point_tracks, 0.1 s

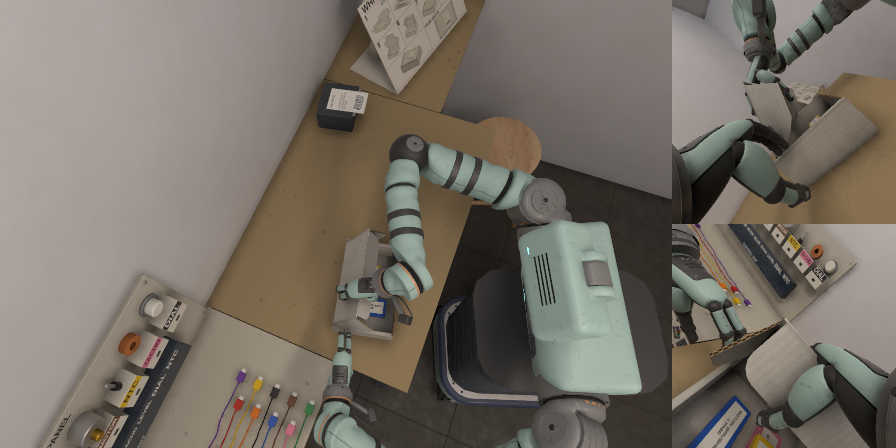R 53 175 1032, 0 37 93, -100 -9 4, 54, tips 12 5 105, 17 73 105, 3 72 105. L 25 300 1053, 9 -20 98, 2 98 20, 52, tips 12 -7 104, 18 -71 105, 4 -71 105. Base. Camera 1977, -8 -37 -93
0: (359.6, 284.7, 0.921)
1: (372.8, 298.0, 1.031)
2: (341.5, 295.1, 1.034)
3: (0.012, 0.005, 0.105)
4: (0.017, 0.073, 0.105)
5: (0.003, 0.072, 0.105)
10: (341.8, 373.3, 0.936)
11: (345.6, 360.3, 1.061)
12: (345.1, 333.0, 1.046)
13: (0.012, -0.007, 0.104)
14: (0.018, -0.071, 0.105)
15: (0.004, -0.071, 0.105)
base: (0.000, 0.000, 0.000)

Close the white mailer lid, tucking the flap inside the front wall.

0: (359.1, 284.9, 0.921)
1: (368.9, 297.6, 1.032)
2: (345.1, 295.4, 1.034)
3: (0.013, 0.016, 0.105)
4: (0.017, 0.063, 0.105)
5: (0.003, 0.067, 0.105)
10: (343.2, 368.0, 0.941)
11: (346.8, 355.7, 1.065)
12: (346.3, 328.3, 1.051)
13: (0.013, -0.007, 0.104)
